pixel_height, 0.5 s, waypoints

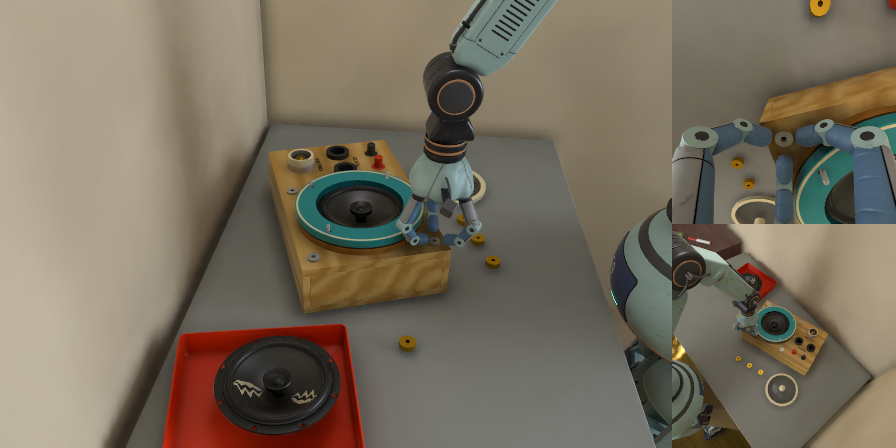R 156 590 801, 0 100 0, -85 0 53, 28, tips 0 -22 133, 19 11 133, -19 11 133. Base. Camera 688, 0 58 82, 100 -1 0

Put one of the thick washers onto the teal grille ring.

R433242088500500500493t500505500i496497500m504497500 B500500500
